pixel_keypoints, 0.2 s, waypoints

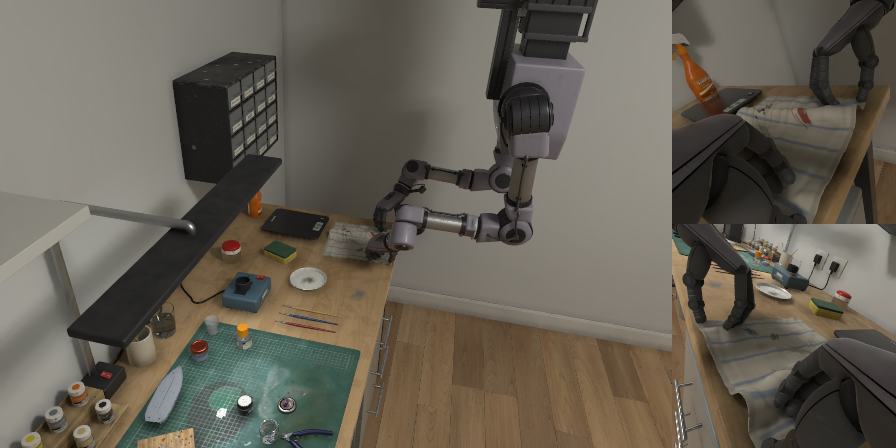R 198 18 1820, 1 97 24, -88 13 -45, 28, tips 15 25 124, 22 68 125, 5 68 125, -13 68 122, -33 69 109. L 167 109 1665, 13 67 73, 64 50 -58, 28, tips 15 -25 124, 22 -68 125, 5 -68 125, -13 -68 122, -33 -69 110. Base. Camera 960, 4 -86 -51

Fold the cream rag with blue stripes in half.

R553460501557508500548509503t500500500i500500500m500500500r500500500l500500500 L546515503552554504544545501t500501500i500499501m500500500r500500500l500500500 B500501500
